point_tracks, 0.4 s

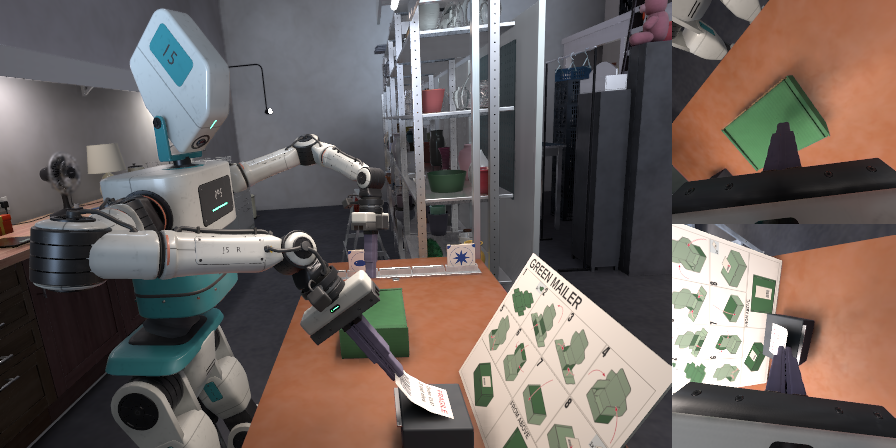R 97 242 720, 64 76 13, -77 61 21, 0. L 95 135 1176, 0 100 0, 57 0 82, 0. Base. Camera 552, -8 -97 -23
0: (347.5, 315.6, 0.705)
1: (397.8, 365.0, 0.718)
2: (388.2, 371.4, 0.722)
10: (369.8, 228.5, 1.176)
11: (371.6, 272.2, 1.184)
12: (368.0, 272.9, 1.168)
base: (0.000, 0.000, 0.000)

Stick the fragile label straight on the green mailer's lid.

0: (345.7, 276.1, 0.748)
1: (393.5, 322.9, 0.762)
2: (384.6, 329.3, 0.766)
10: (374.0, 224.6, 1.199)
11: (376.3, 267.9, 1.201)
12: (374.7, 268.2, 1.182)
